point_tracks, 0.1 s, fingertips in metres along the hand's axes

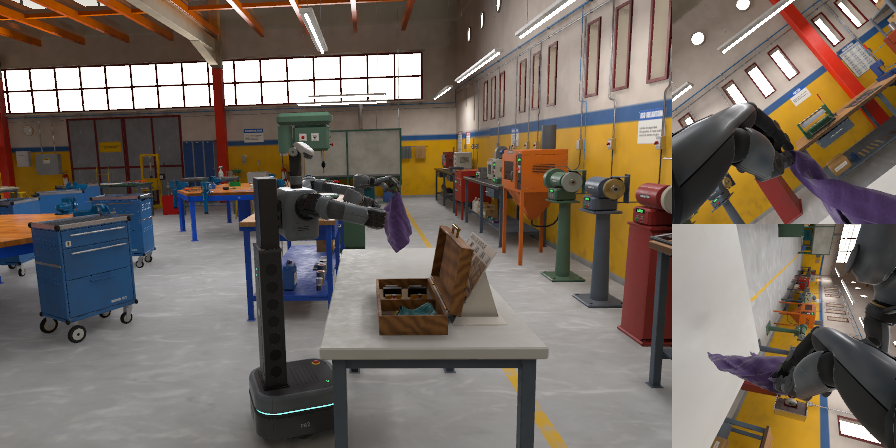R 241 -49 2671, 84 55 5, 9 -23 97, 0, tips 17 40 124, 24 51 125, 6 48 124, -14 42 56. L 338 -183 2765, 72 69 -6, -66 71 27, 0, tips 17 -43 122, 24 -58 125, 6 -53 123, -14 -43 56. Base. Camera 1429, -3 -99 -15
0: (361.3, 201.6, 2.665)
1: (379.9, 214.3, 2.661)
2: (379.9, 213.5, 2.681)
3 thumb: (0.017, 0.040, 0.124)
4 index: (0.024, 0.051, 0.125)
5 middle: (0.006, 0.048, 0.124)
6 ring: (-0.014, 0.042, 0.056)
10: (380.2, 175.3, 2.773)
11: (394.6, 191.4, 2.768)
12: (397.1, 188.8, 2.763)
13 thumb: (0.017, -0.043, 0.122)
14 index: (0.024, -0.058, 0.125)
15 middle: (0.006, -0.053, 0.123)
16 ring: (-0.014, -0.043, 0.056)
base: (0.000, 0.000, 0.000)

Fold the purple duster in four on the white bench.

0: (365.4, 199.2, 2.645)
1: (383.1, 213.4, 2.643)
2: (383.2, 212.5, 2.662)
3 thumb: (0.020, 0.069, 0.111)
4 index: (0.023, 0.036, 0.119)
5 middle: (0.006, 0.038, 0.118)
6 ring: (-0.013, 0.042, 0.056)
10: (382.0, 177.0, 2.780)
11: (395.6, 193.7, 2.778)
12: (398.2, 191.2, 2.772)
13 thumb: (0.019, -0.062, 0.113)
14 index: (0.023, -0.043, 0.119)
15 middle: (0.006, -0.044, 0.119)
16 ring: (-0.013, -0.042, 0.056)
